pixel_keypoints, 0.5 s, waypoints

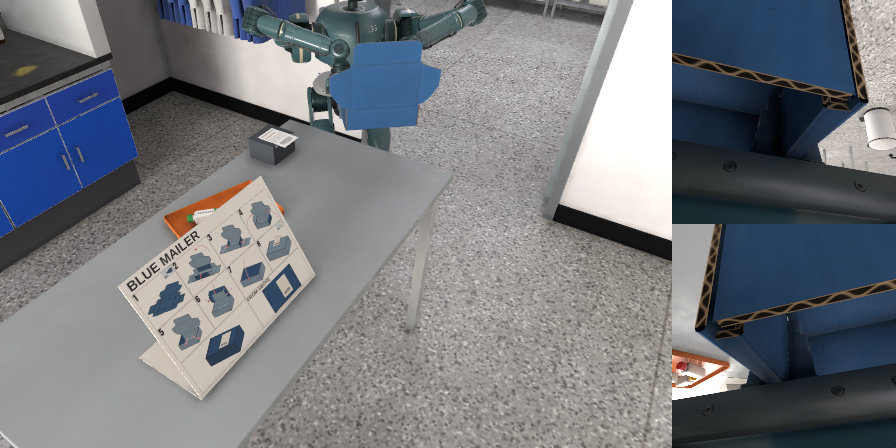R 28 -366 1682, 7 98 21, 99 -9 10, 9. L 260 -389 1710, 7 97 24, 99 -10 11, 9. Base. Camera 964, 0 -76 -66

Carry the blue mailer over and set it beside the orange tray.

R505281500504337500511336500 L573275500578329500571329500 B448410585
